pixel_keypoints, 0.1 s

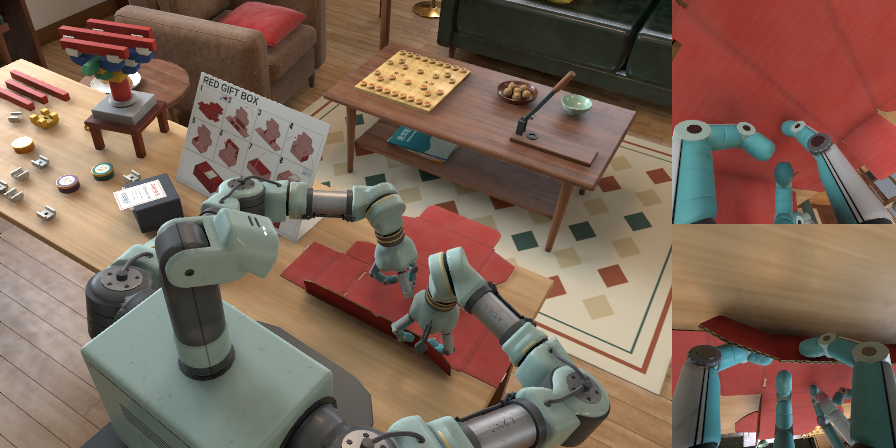R 176 227 1269, -10 60 79, -59 -68 44, 30, tips 0 -21 130, 27 11 134, -16 9 130. L 155 147 1402, 26 78 57, 75 -53 39, 13, tips 0 6 150, 16 -10 108, -16 -10 108. Base. Camera 1806, 0 -74 -67

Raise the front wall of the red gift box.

R610617517598678512582645514t500497502i494501498m497501501 L556544507572597507560613505t500502502i500500500m499500500 B500500500
